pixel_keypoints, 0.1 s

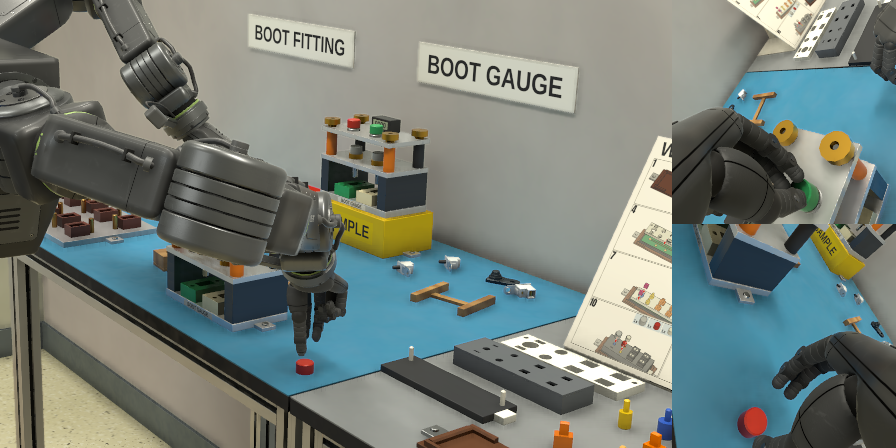R -37 141 1381, -3 96 27, 21 -26 94, 38, tips 12 14 104, 20 65 105, 6 65 106, -8 34 55, -18 33 50. L -152 -22 1529, -4 98 21, -100 -2 -10, 4, tips 13 -31 105, 20 -47 105, 5 -48 105, -8 -34 56, -18 -33 50. Base. Camera 549, 4 -96 -27

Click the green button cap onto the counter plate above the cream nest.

R472531500463683499475656502t500500500i500500500m500501500r500500500l500500500 L389351501378481501398482501t500500500i500500500m500500500r499500500l500501499 B500500500
